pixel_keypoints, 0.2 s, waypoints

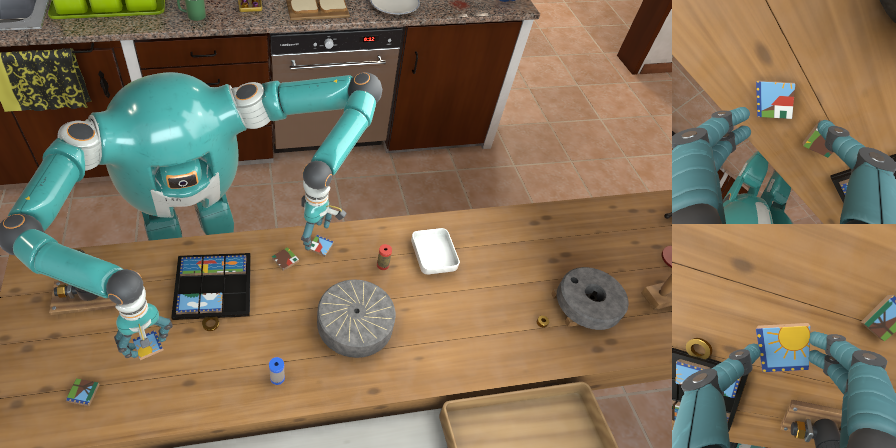R -446 281 1375, -5 65 76, -88 34 -35, 52, tips 0 -34 145, 12 34 147, -12 34 147. L -57 27 1633, -4 64 77, -43 68 -59, 75, tips 0 47 146, 12 -45 147, -12 -45 147. Base. Camera 1338, 4 -64 -76

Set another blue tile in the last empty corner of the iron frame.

R314620510336657504312663515t500508499i500493499m500493499 L486476512476536509493499512t500500500i500500500m500500500 B500500500
